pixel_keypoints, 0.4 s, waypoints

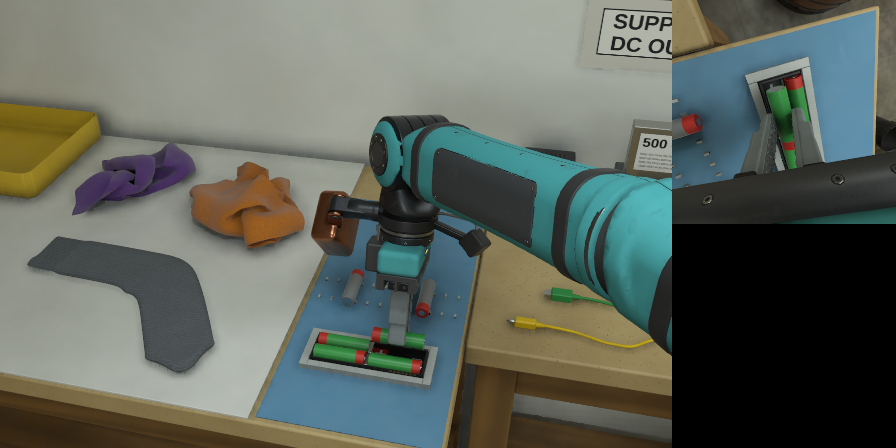R 78 130 957, -5 94 33, -25 31 -92, 17. Camera 684, -2 -83 -55

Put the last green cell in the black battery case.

R569524503563655494560665511
